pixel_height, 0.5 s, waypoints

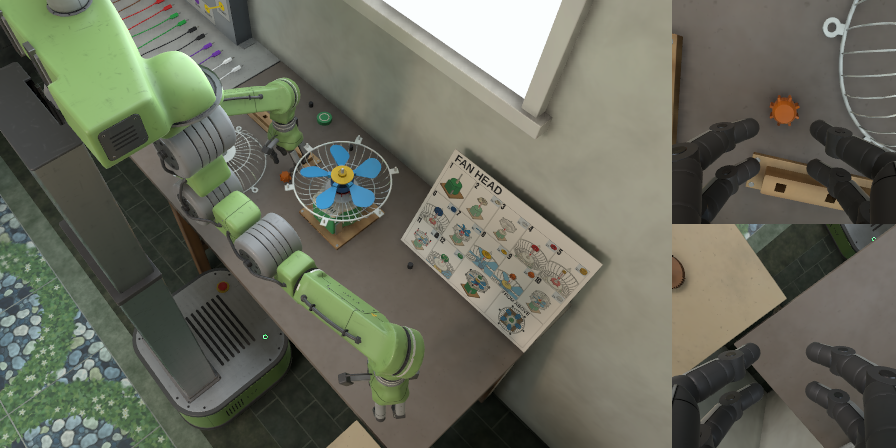R 95 1142 327, 0 100 1, -12 -1 99, 36, tips 19 -26 147, 18 26 146, -18 26 147, -18 -26 147. L -133 1285 1025, 0 100 0, -81 0 58, 40, tips 18 28 147, 18 -28 146, -18 -28 146, -18 28 146. Base. Camera 1350, 0 84 54, 100 0 0

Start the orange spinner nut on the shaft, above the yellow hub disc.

R383394208500500500501t500500500i500500500m500500500r500501500 L288170015500499500501t500500500i500500500m500500500r500500500 B500500500
